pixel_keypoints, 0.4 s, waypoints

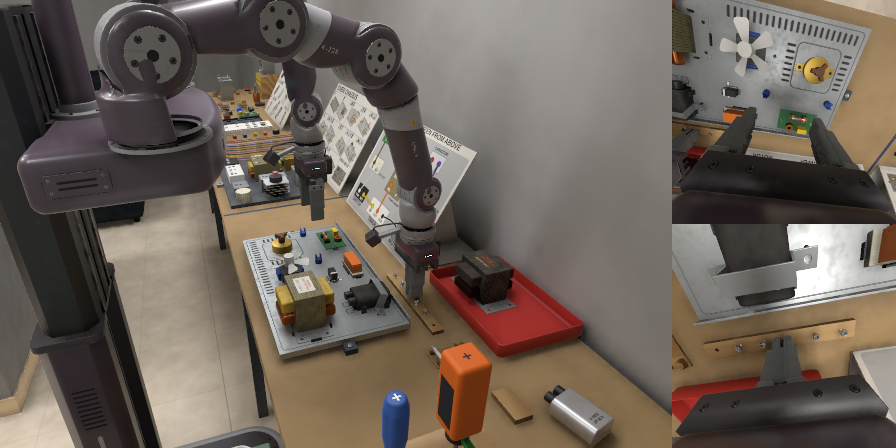R 161 136 975, 3 89 45, -32 -42 85, 2. L -54 -38 1069, 3 89 45, -32 -42 85, 75. Base. Camera 568, -3 -89 -45

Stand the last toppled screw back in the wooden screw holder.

R575520498575600500571594495 L473398500470462500481486500 B500500500
